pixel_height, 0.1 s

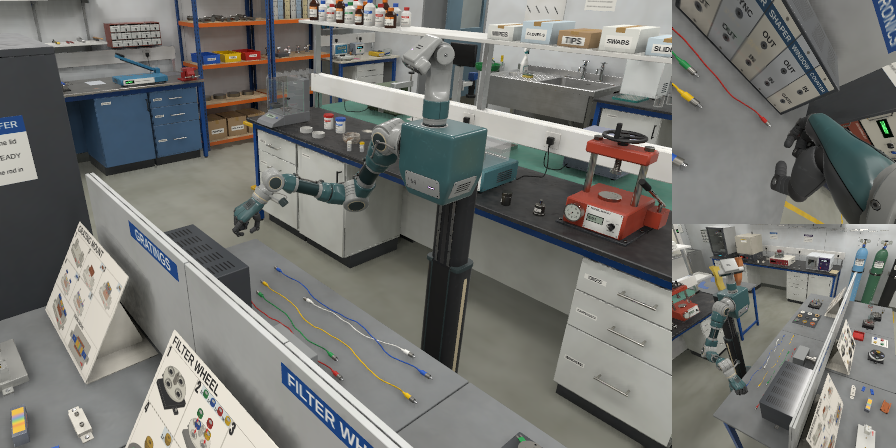R -311 827 1666, -13 97 20, -78 2 -62, 12, tips 17 28 107, 18 66 108, 6 43 74, -10 40 66, -21 39 60. Base. Camera 946, 0 42 91, 100 -1 0

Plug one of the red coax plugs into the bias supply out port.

R248237105501501503499i500500499m500500500r500501500l500500500 B500500500
